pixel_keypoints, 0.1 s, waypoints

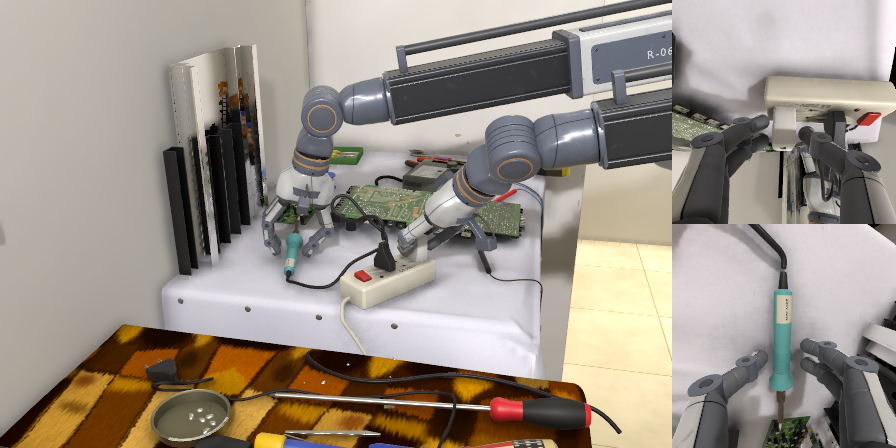R -74 37 1132, -22 85 48, -98 -17 -14, 35, tips 0 -26 146, 12 26 147, -12 26 147. L 125 26 1030, -39 49 78, -79 25 -56, 32, tips 0 25 145, 12 -24 146, -12 -24 146. Camera 489, -3 -92 -38

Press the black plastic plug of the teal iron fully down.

R470439500471535500442528500t500500500i500500500m500500500 L621464500565531499592517502t500503501i500498500m500498500
